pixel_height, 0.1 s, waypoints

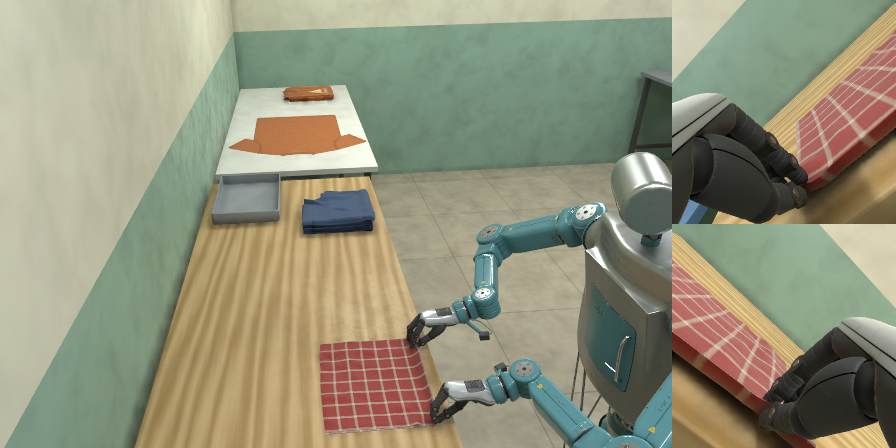R 196 995 1190, -53 85 -5, -84 -53 -7, 0, tips 15 40 126, 21 53 126, 4 51 126. L 217 996 933, -52 85 -4, 85 53 7, 0, tips 14 -40 124, 22 -52 126, 4 -52 126. Base. Camera 1018, -1 46 89, 100 2 0

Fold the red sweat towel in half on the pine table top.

R414342025500500500514t500489499i500513500m500515500 L437414024500500501514t501512500i499487500m500488500 B500500500
